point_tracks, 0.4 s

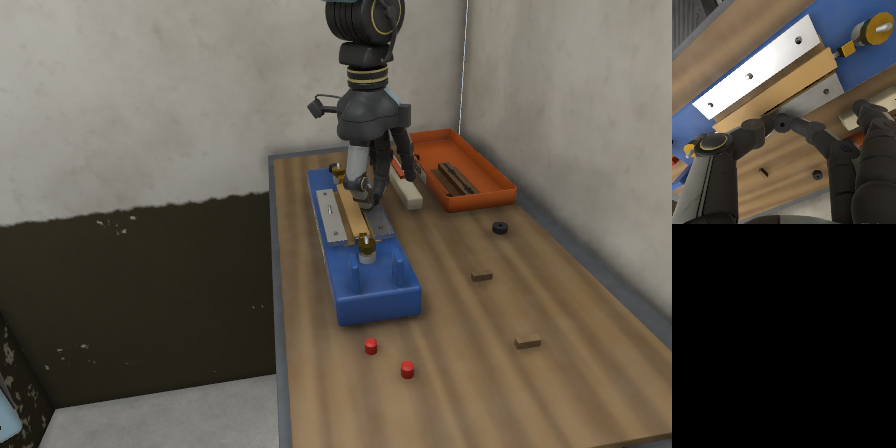R 61 -52 777, 8 86 51, 47 -48 74, 19, tips 0 -24 176, 30 95 176, 0 18 177, -30 97 176. Camera 455, -7 -86 -50
0: (368.6, 121.7, 0.716)
1: (366.7, 196.7, 0.763)
2: (376.4, 186.5, 0.792)
3: (0.000, -0.024, 0.176)
4: (0.030, 0.095, 0.176)
5: (0.000, 0.018, 0.177)
6: (-0.030, 0.097, 0.176)

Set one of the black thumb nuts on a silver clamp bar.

0: (369.1, 121.8, 0.716)
1: (365.7, 193.2, 0.774)
2: (378.8, 190.3, 0.779)
3: (0.000, -0.015, 0.172)
5: (0.000, 0.006, 0.173)
